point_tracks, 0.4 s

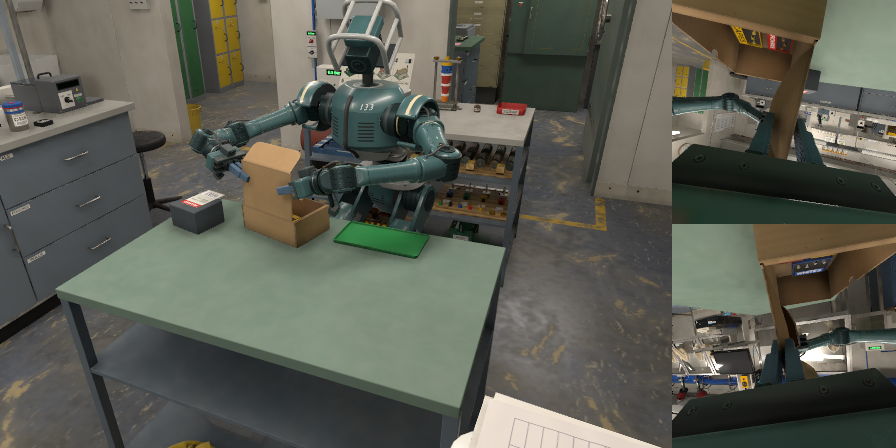R -255 -136 1463, 74 56 -38, 60 -31 74, 6. L -137 -96 1384, -74 7 67, -62 33 -71, 28. Base. Camera 706, -3 -89 -45
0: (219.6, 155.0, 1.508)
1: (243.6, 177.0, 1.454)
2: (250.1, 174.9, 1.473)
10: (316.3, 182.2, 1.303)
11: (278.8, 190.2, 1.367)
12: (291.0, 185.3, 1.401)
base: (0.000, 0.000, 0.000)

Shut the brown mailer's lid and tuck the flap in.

0: (232.4, 154.0, 1.548)
1: (253.3, 174.5, 1.482)
2: (257.9, 175.4, 1.499)
10: (336.1, 182.5, 1.338)
11: (291.9, 187.1, 1.375)
12: (309.0, 189.8, 1.437)
